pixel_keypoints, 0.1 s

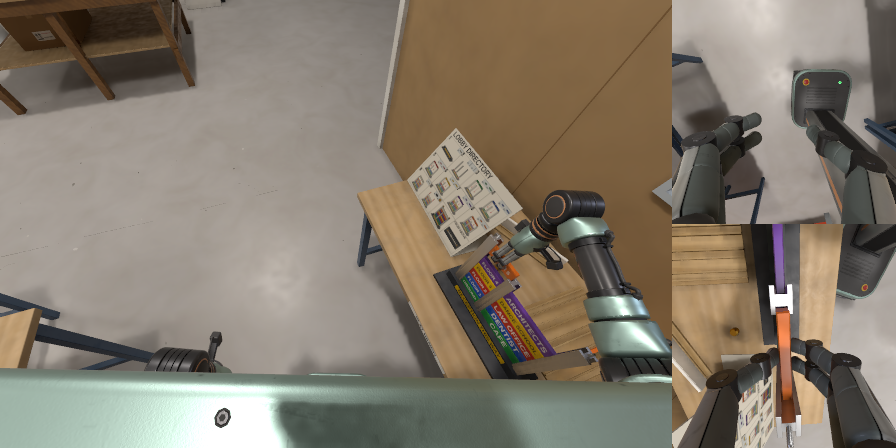R 459 100 722, -5 57 82, -94 24 -22, 6, tips 0 -11 145, 12 12 146, -12 12 146. L -250 359 604, -3 55 83, 100 7 -1, 49, tips 0 34 146, 12 -32 146, -12 -32 146. Base. Camera 942, 0 -55 -83

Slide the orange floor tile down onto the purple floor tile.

R694522511669554508663556510t500523488i500481491m500480490 L370728500406735500374732500t500500500i500500500m500500500 B500500500
